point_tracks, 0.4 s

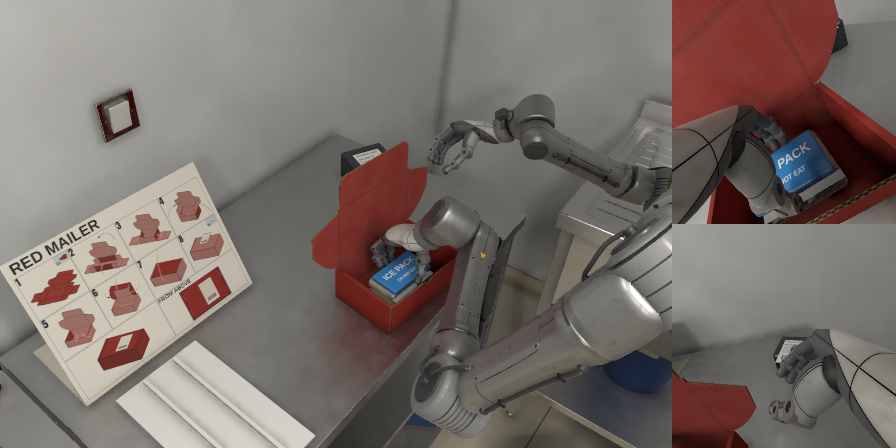R 243 -143 1441, -62 75 23, -45 -57 69, 34, tips 15 26 134, 24 76 135, 6 76 135, -12 76 131. L 146 94 1350, -1 77 64, 71 46 -54, 71, tips 11 -6 134, 25 -93 135, 7 -94 136, -11 -94 131. Base. Camera 1001, 1 -77 -64
0: (474.5, 120.3, 1.413)
1: (446.5, 167.2, 1.422)
2: (433.5, 155.5, 1.459)
3: (0.015, 0.026, 0.134)
4: (0.024, 0.076, 0.135)
5: (0.006, 0.076, 0.135)
6: (-0.012, 0.076, 0.131)
10: (406.8, 224.0, 1.273)
11: (418.7, 276.8, 1.325)
12: (386.5, 256.1, 1.374)
13: (0.011, -0.006, 0.134)
14: (0.025, -0.093, 0.135)
15: (0.007, -0.094, 0.136)
16: (-0.011, -0.094, 0.131)
base: (0.000, 0.000, 0.000)

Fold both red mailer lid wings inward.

0: (474.4, 120.3, 1.413)
1: (446.4, 167.2, 1.422)
2: (433.4, 155.6, 1.459)
3: (0.015, 0.027, 0.134)
10: (406.8, 224.0, 1.273)
11: (419.9, 277.5, 1.324)
12: (385.4, 255.4, 1.376)
13: (0.011, -0.004, 0.134)
14: (0.025, -0.097, 0.135)
15: (0.007, -0.098, 0.136)
16: (-0.011, -0.098, 0.131)
